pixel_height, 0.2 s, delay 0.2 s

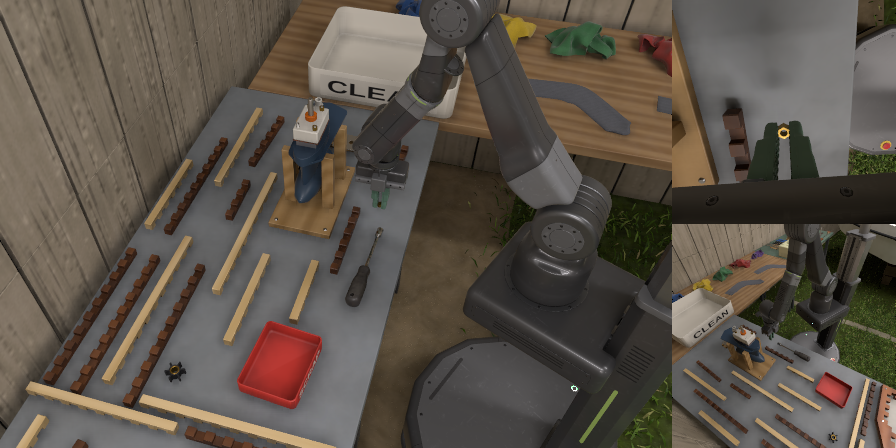R 106 1055 1020, 1 100 0, 96 -1 -26, 9. Base. Camera 1115, 0 74 67, 100 0 0

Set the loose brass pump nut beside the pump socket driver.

R378213020500501500491
